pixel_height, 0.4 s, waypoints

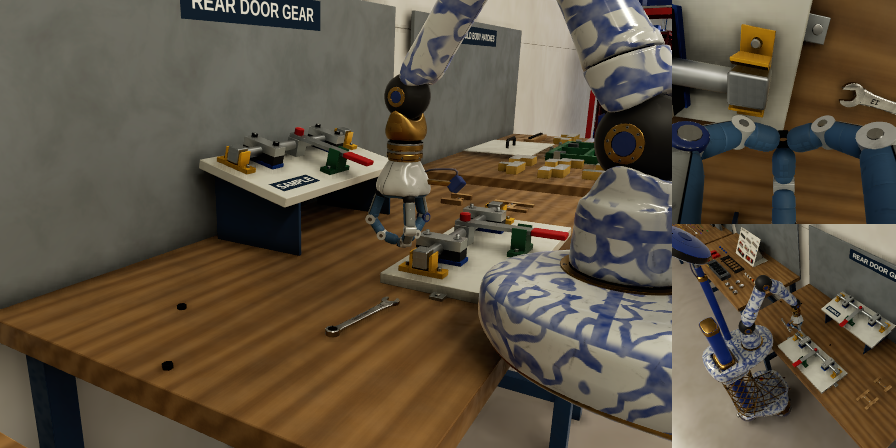R 112 300 957, -1 100 1, -78 -1 -63, 8, tips 0 -13 132, 10 6 132, -10 6 132. Base. Camera 376, 0 26 96, 100 0 0

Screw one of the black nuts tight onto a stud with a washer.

R426233086501443499492t500504498i494497496m506497496 B500500500
